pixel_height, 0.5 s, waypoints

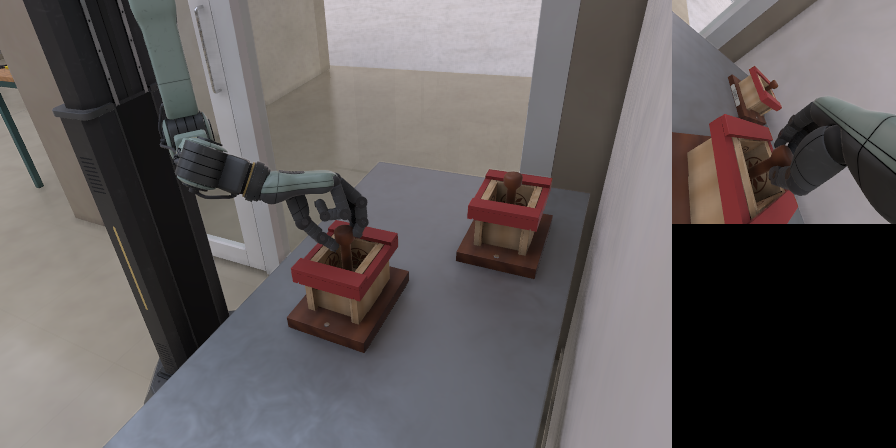R -29 476 700, 46 86 -22, 87 -39 32, 26, tips 20 32 148, 31 77 150, 8 78 149, -14 52 68. Base. Camera 635, -5 54 84, 100 9 0

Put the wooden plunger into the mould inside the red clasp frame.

R343238149500500500486t500502499i500499499m500500500r500499500 B499500500
